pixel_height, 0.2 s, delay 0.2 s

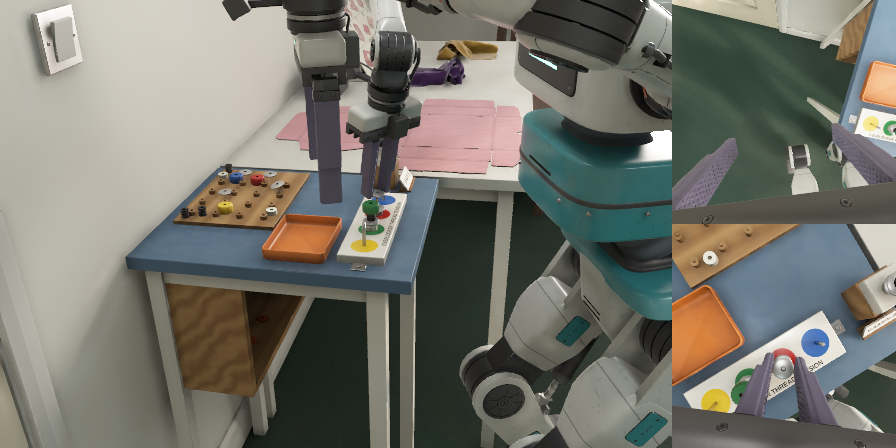R 51 493 1127, -12 98 16, 80 0 60, 28. L -27 303 754, 0 100 0, -12 0 99, 128. Base. Camera 561, -2 45 89, 100 4 0

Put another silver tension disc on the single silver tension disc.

R375196048500500500492 L323168258 B500500500
